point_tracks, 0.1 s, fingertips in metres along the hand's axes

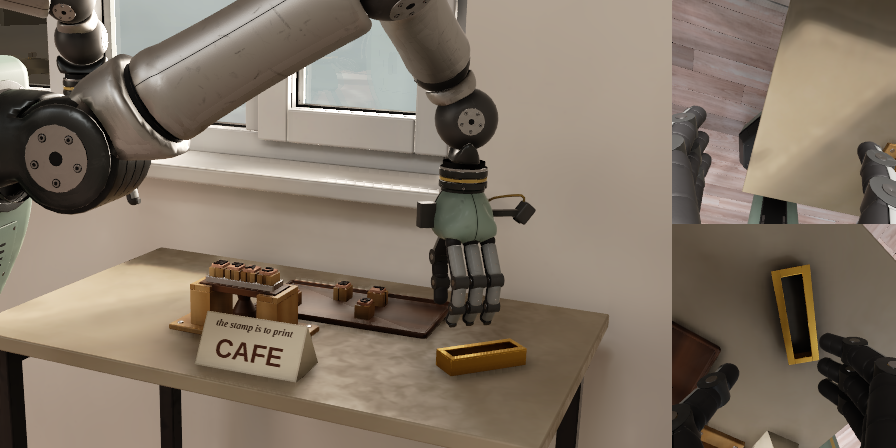R 153 100 1196, -3 98 21, 30 20 -93, 69, tips 0 -50 145, 23 39 147, 0 37 147, -23 38 147. L -385 -50 1461, -2 97 24, 98 7 -20, 126, tips 0 76 145, 23 -74 147, 0 -74 147, -23 -74 147. Camera 461, 2 -97 -24
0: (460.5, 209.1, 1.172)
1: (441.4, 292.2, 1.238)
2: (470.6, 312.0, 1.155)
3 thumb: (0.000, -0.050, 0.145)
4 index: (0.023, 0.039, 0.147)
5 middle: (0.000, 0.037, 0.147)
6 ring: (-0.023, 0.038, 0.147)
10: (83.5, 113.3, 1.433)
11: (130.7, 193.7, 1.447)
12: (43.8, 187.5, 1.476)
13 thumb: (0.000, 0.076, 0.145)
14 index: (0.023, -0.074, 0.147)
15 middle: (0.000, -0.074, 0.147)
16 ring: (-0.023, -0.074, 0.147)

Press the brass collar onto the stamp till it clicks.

0: (484.4, 223.9, 1.166)
1: (464.3, 308.5, 1.225)
2: (496.5, 326.0, 1.155)
3 thumb: (0.000, -0.040, 0.145)
4 index: (0.023, 0.035, 0.147)
5 middle: (0.000, 0.036, 0.147)
6 ring: (-0.023, 0.035, 0.147)
10: (83.3, 113.3, 1.433)
11: (130.5, 193.6, 1.447)
12: (43.6, 187.5, 1.476)
